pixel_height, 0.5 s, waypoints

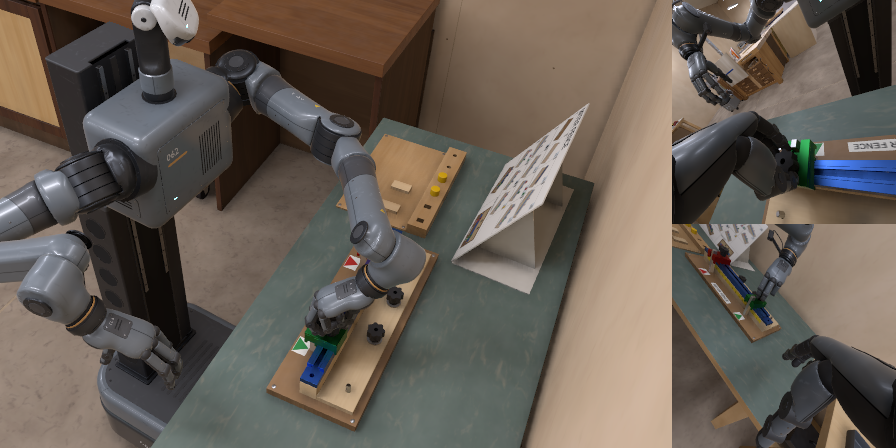R -271 997 664, 0 100 0, 100 0 -9, 96, tips 17 -13 122, 29 106 123, 6 107 125, -18 107 121. L 55 1067 811, 0 100 -1, 99 1 15, 27, tips 17 -25 123, 26 -69 125, 6 -69 125, -13 -42 57. Camera 1179, 4 70 71, 100 -6 0

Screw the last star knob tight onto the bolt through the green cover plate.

R140361182500500500500t500500500i500500500m500500500r500500500 L331323113501517500486t499490498i500505499m500505498r500499500
